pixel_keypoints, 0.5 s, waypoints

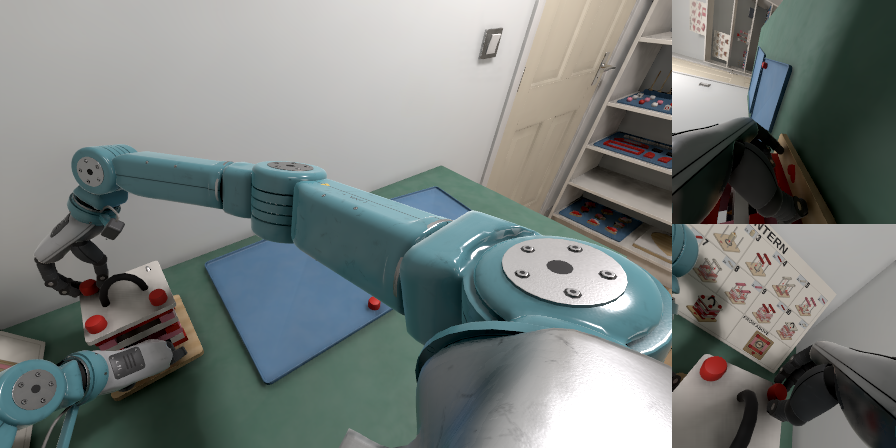R -423 103 553, 1 80 60, -95 19 -24, 22, tips 15 29 124, 24 67 125, 7 66 126. L -313 249 562, -28 43 86, -81 36 -45, 46, tips 10 -5 123, 13 -89 125, 6 -43 73. Base. Head -59 37. Camera 560, 0 -80 -60

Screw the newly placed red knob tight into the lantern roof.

R216506501260587495246590507t501512497i500494499m500495497 L306711510303733508339704504t506499501i503501500m500500499 B500499500 E501500
